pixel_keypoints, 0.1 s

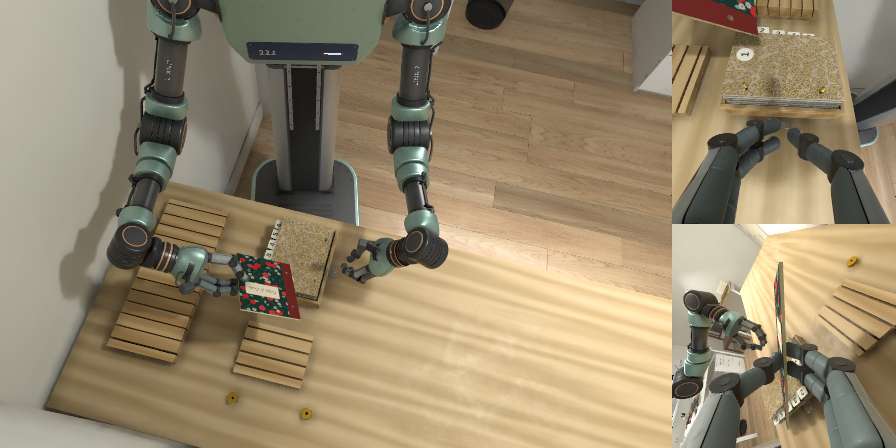R -202 119 1100, 84 33 44, -51 76 41, 0, tips 0 -7 144, 12 7 146, -12 7 146. L 35 94 1236, -63 19 75, 24 -88 42, 6, tips 0 12 145, 12 -11 147, -12 -11 146. Base. Camera 1245, 5 -42 -90

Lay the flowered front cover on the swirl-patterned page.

R362533539416554528413562532t500521488i500484492m500483491 L549546500515550500512564500t500500500i500500500m500500500 B500500500
